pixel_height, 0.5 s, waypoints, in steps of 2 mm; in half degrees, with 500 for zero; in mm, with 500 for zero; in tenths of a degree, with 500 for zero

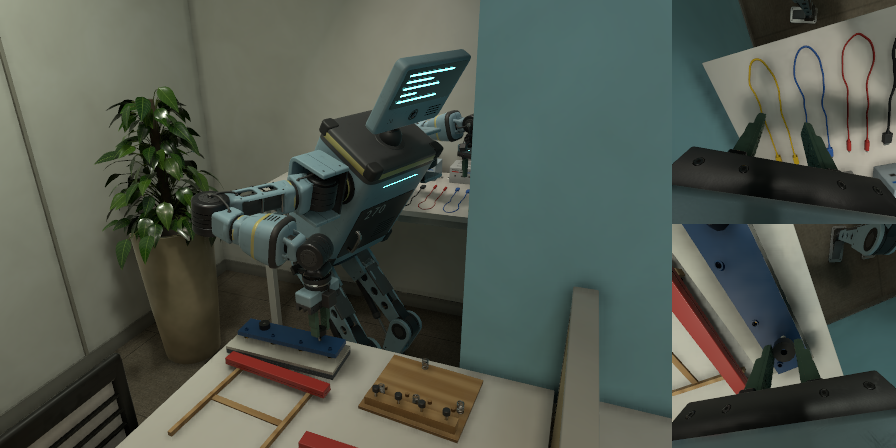R -72 716 1066, 0 100 0, 60 0 80, 29. L 503 616 1927, 0 100 1, -61 -1 79, 50. Base. Camera 1547, -2 38 92, 100 5 0

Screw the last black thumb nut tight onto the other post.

R318330410500500500488 B500500500
